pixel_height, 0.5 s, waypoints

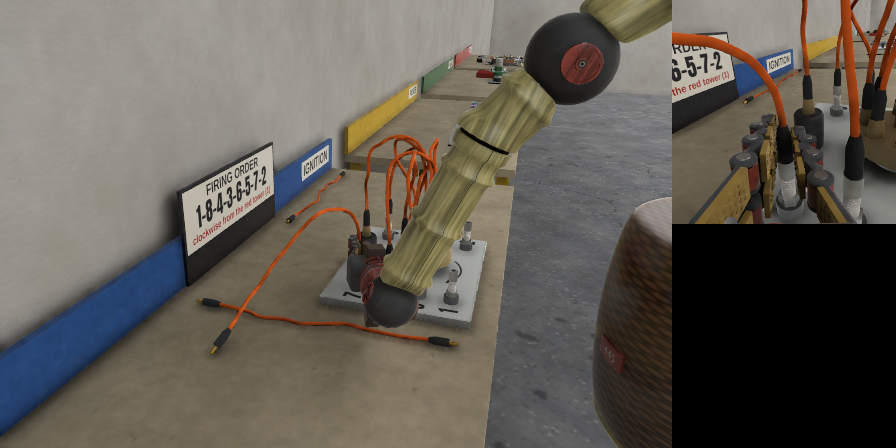R 53 459 1022, -12 12 98, 99 4 12, 13. Base. Camera 572, 0 37 93, 100 -1 0

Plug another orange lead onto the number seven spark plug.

R359246115500500501514 B500500500
